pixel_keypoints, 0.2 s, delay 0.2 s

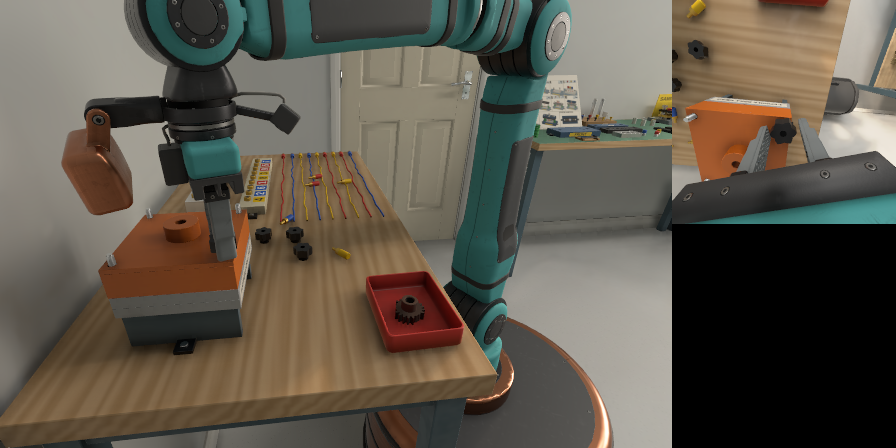R -132 17 421, 1 89 45, 43 41 -81, 40. Camera 349, -1 -89 -45

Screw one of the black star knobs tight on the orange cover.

R368365502361519448412520558
